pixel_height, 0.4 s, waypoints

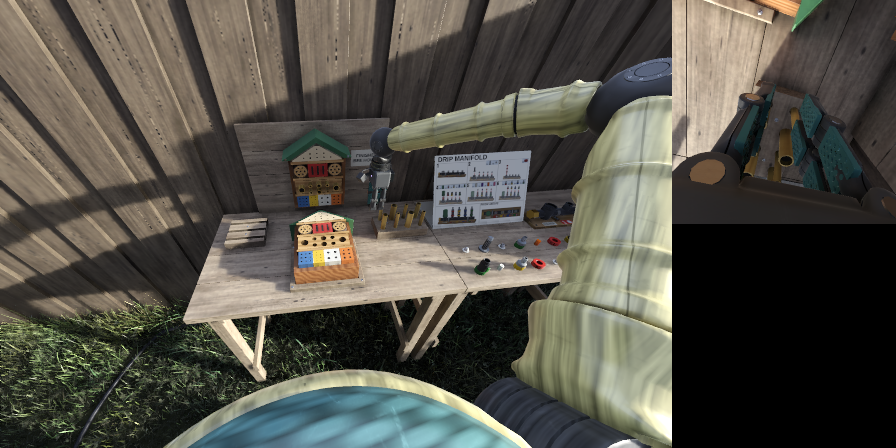R 148 512 689, 0 100 0, -12 0 99, 29. Base. Camera 669, 0 67 74, 100 0 0

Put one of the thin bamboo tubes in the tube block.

R382197149501499499500 B500500500
